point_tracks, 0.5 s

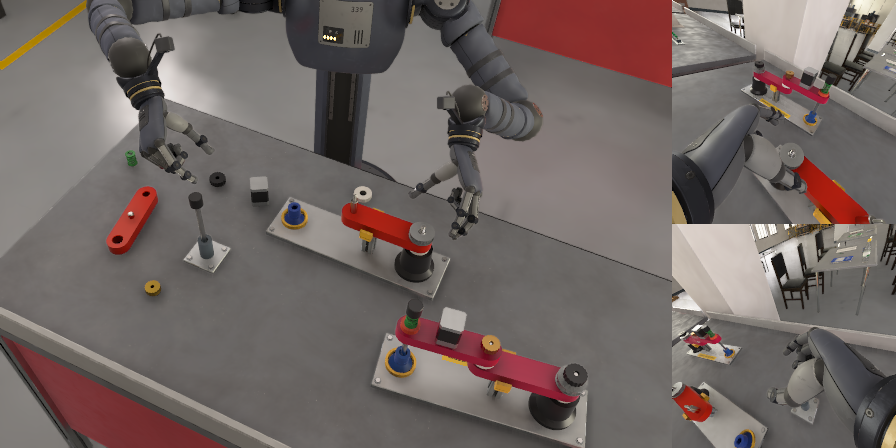R -244 -109 1140, 71 58 40, -25 73 -63, 40, tips 15 9 124, 15 84 126, 6 44 75, -10 40 66, -21 39 60. L 187 -22 1216, -62 75 24, -58 -64 51, 96, tips 15 13 123, 23 -106 124, 6 -105 125, -10 -40 66, -21 -39 60. Base. Camera 1077, 5 -64 -77
0: (141.8, 118.0, 1.093)
1: (204.1, 150.6, 1.159)
2: (191.2, 173.2, 1.122)
3: (0.015, 0.009, 0.124)
4: (0.015, 0.084, 0.126)
5: (0.006, 0.044, 0.075)
6: (-0.010, 0.040, 0.066)
7: (-0.021, 0.039, 0.060)
10: (476.2, 162.9, 1.187)
11: (414.1, 192.8, 1.245)
12: (454.3, 231.4, 1.186)
13: (0.015, 0.013, 0.123)
14: (0.023, -0.106, 0.124)
15: (0.006, -0.105, 0.125)
16: (-0.010, -0.040, 0.066)
17: (-0.021, -0.039, 0.060)
base: (0.000, 0.000, 0.000)

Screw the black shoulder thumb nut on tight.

0: (141.8, 118.0, 1.093)
1: (204.1, 150.6, 1.159)
2: (191.1, 173.2, 1.122)
3: (0.015, 0.010, 0.124)
5: (0.006, 0.044, 0.074)
7: (-0.021, 0.040, 0.060)
10: (472.2, 155.3, 1.177)
11: (414.5, 188.0, 1.236)
12: (443.4, 219.3, 1.188)
13: (0.015, -0.005, 0.124)
14: (0.023, -0.088, 0.126)
15: (0.006, -0.093, 0.125)
16: (-0.010, -0.041, 0.065)
